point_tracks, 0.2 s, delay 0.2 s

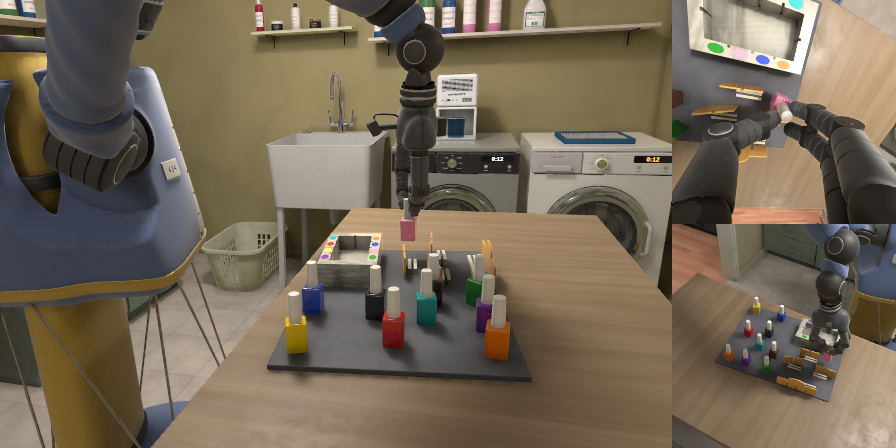R 140 -41 909, 3 90 44, -3 -44 90, 5, tips 0 -15 176, 15 15 178, -15 11 176. Base. Camera 348, -3 -96 -29
0: (415.1, 136.1, 0.856)
1: (413.3, 203.2, 0.898)
2: (411.0, 197.6, 0.921)
3: (0.000, -0.015, 0.176)
4: (0.015, 0.015, 0.178)
5: (-0.015, 0.011, 0.176)
base: (0.000, 0.000, 0.000)

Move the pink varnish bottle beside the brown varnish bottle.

0: (412.2, 131.0, 0.766)
1: (409.9, 205.2, 0.810)
2: (407.9, 200.3, 0.827)
3: (0.000, -0.011, 0.174)
4: (0.015, 0.010, 0.176)
5: (-0.015, 0.010, 0.176)
